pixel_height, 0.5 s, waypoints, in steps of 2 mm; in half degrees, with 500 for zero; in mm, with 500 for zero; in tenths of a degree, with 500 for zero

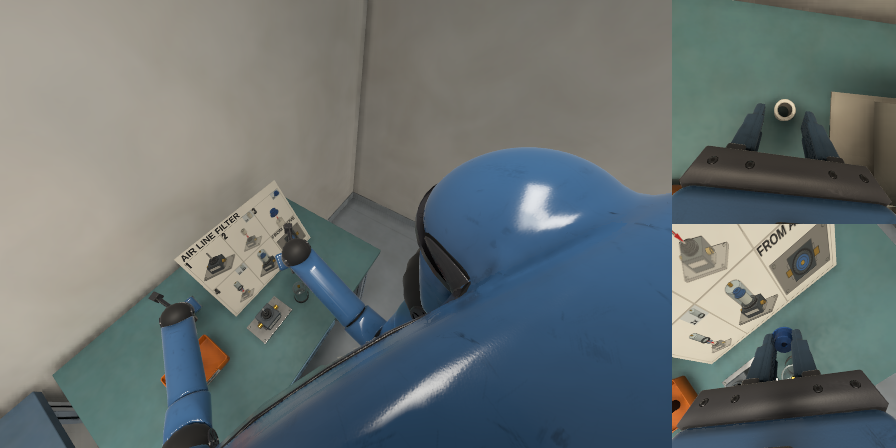R -158 754 408, -25 89 38, 89 6 45, 23. L -516 861 275, -42 84 35, 65 0 76, 51. Base. Camera 1763, 0 80 60, 100 0 0

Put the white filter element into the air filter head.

R289260504500500500477 L187308436500500500495 B500500500
